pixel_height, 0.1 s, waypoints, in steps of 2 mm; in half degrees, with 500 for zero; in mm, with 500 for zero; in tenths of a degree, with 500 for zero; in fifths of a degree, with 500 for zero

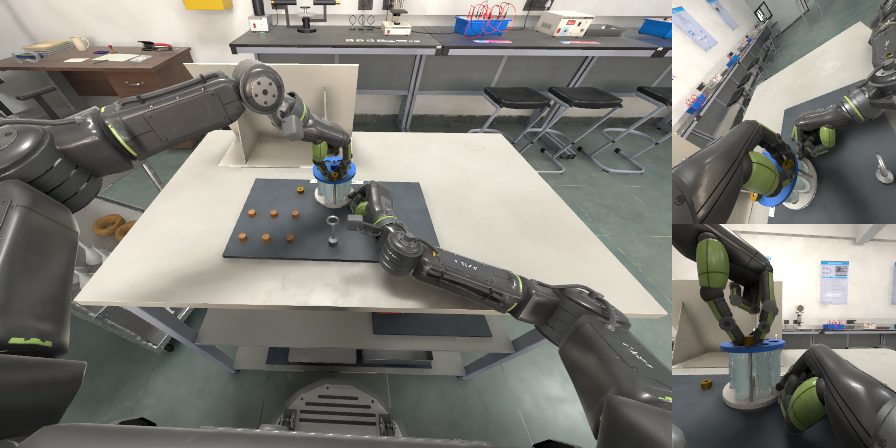R 42 399 451, -52 57 64, 35 -54 77, 0, tips 21 44 81, 17 50 125, 6 43 74, -10 41 66, -22 39 60. L -3 311 434, 7 100 4, -91 9 -40, 7, tips 15 -34 124, 25 -57 126, 6 -57 125, -10 -42 56, -22 -42 51. Base. Head 2 48. Camera 1275, 0 74 67, 100 0 0

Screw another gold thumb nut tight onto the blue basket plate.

R351198435497500499501t500500500i499502500m500500500r500499501l500500501 L334172482499524500493t500487496i498508497m500506497r500499500l500500500 B500500500 E497499
